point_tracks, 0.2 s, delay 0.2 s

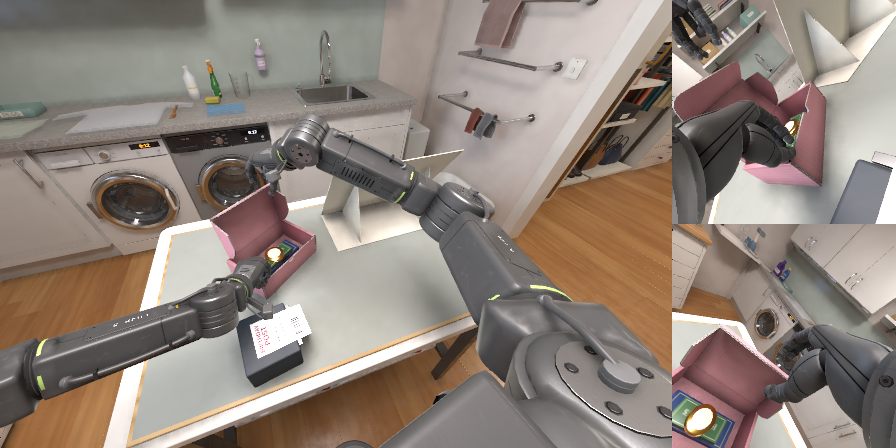R -175 -93 583, -24 60 76, -79 -58 21, 44, tips 13 11 105, 20 67 106, 5 68 105, -9 34 56, -18 33 50. L -177 135 612, 3 44 90, -9 90 -43, 4, tips 12 -32 104, 18 -48 105, 3 -48 105, -10 -48 102, -23 -50 91. Base. Head -28 42. Camera 1403, 0 -74 -67
0: (262.4, 141.2, 0.491)
1: (271.5, 191.5, 0.576)
2: (252.2, 176.8, 0.589)
3: (0.013, 0.011, 0.105)
4: (0.020, 0.067, 0.106)
5: (0.005, 0.068, 0.105)
6: (-0.009, 0.034, 0.056)
7: (-0.018, 0.033, 0.050)
10: (247.6, 263.1, 0.504)
11: (263.5, 281.6, 0.607)
12: (265.5, 272.3, 0.617)
13: (0.012, -0.032, 0.104)
14: (0.018, -0.048, 0.105)
15: (0.003, -0.048, 0.105)
16: (-0.010, -0.048, 0.102)
17: (-0.023, -0.050, 0.091)
base: (0.000, 0.000, 0.000)
head: (-0.489, 0.733)

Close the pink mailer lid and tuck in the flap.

0: (231.7, 136.5, 0.542)
1: (253.9, 186.5, 0.609)
2: (237.2, 178.9, 0.636)
4: (0.020, 0.068, 0.106)
5: (0.005, 0.067, 0.105)
6: (-0.009, 0.033, 0.055)
7: (-0.017, 0.033, 0.049)
10: (248.0, 264.7, 0.509)
11: (263.3, 285.6, 0.609)
12: (266.4, 271.2, 0.625)
13: (0.013, -0.019, 0.107)
15: (0.003, -0.047, 0.105)
16: (-0.010, -0.049, 0.102)
17: (-0.023, -0.051, 0.091)
base: (0.000, 0.000, 0.001)
head: (-0.487, 0.733)
